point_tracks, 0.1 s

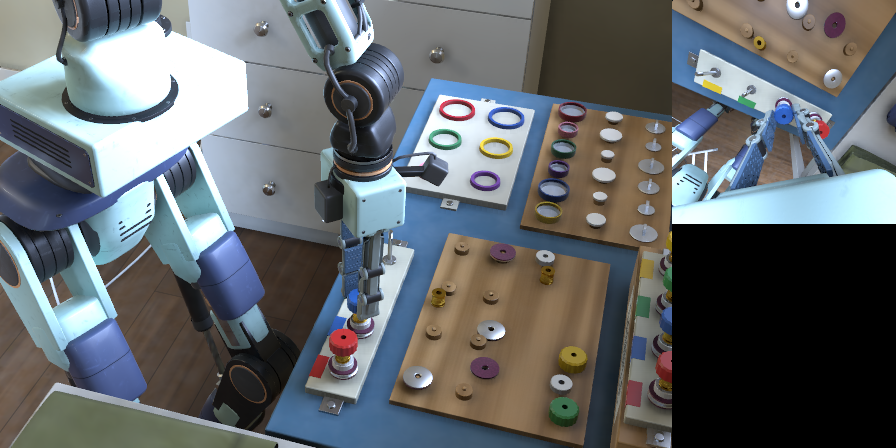R 29 80 1179, 0 79 62, 41 56 -72, 30. Base. Camera 873, 0 -78 -62
0: (360.8, 209.8, 1.105)
1: (350.2, 277.7, 1.197)
2: (368.5, 303.7, 1.161)
base: (0.000, 0.000, 0.000)

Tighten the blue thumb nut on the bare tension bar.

0: (360.1, 211.0, 1.105)
1: (359.5, 279.8, 1.196)
2: (359.2, 303.0, 1.164)
